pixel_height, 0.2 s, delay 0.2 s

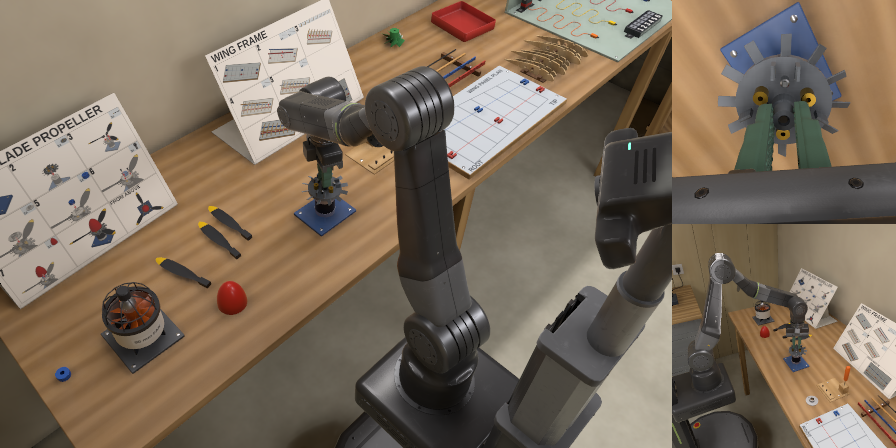R -25 950 991, 0 100 0, 35 0 -94, 15. Base. Camera 1068, 0 75 67, 100 0 0

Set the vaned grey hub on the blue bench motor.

R324181108500500500485
